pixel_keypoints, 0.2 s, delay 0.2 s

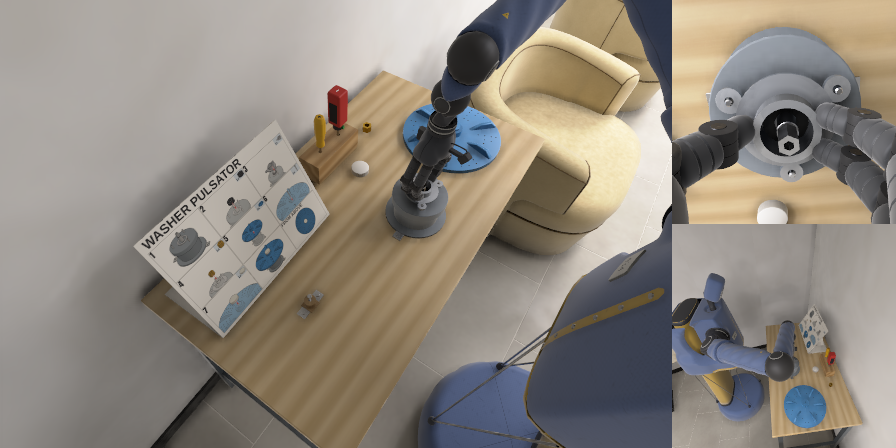R 220 -102 1056, -3 57 82, -71 56 -42, 44, tips 0 -33 176, 15 33 178, -15 33 178. Base. Camera 940, 0 -57 -82

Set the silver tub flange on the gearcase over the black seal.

R598386502592431499580446504t500512497i500492498m500491498 B500500500
